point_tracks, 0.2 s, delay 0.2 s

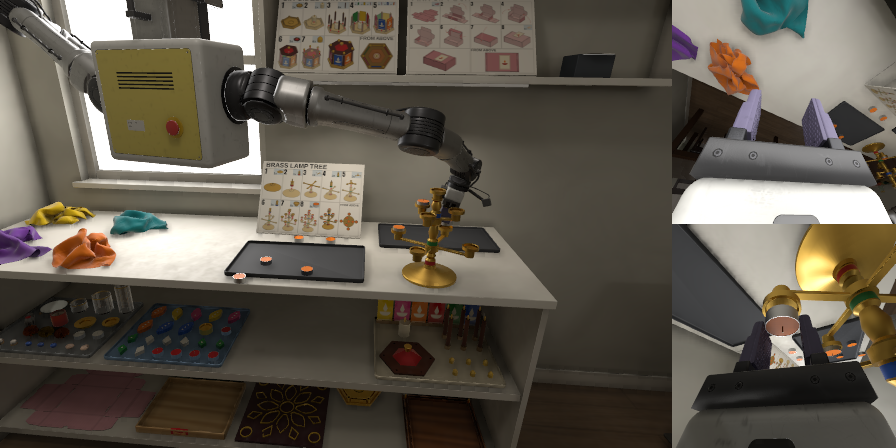R 358 -25 1242, -25 88 41, -33 32 -89, 37. L -739 -321 1380, -1 94 35, 95 -10 30, 52. Base. Camera 570, 1 -94 -35
0: (458.3, 181.7, 1.193)
1: (444.9, 212.9, 1.268)
2: (443.6, 218.1, 1.217)
10: (126.4, 100.6, 1.338)
11: (143.2, 134.8, 1.391)
12: (121.1, 135.4, 1.370)
base: (0.000, 0.000, 0.000)

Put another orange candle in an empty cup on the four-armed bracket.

0: (457.5, 183.4, 1.196)
1: (444.2, 214.6, 1.268)
2: (442.9, 219.6, 1.221)
10: (126.4, 100.6, 1.338)
11: (143.2, 134.9, 1.391)
12: (121.2, 135.4, 1.370)
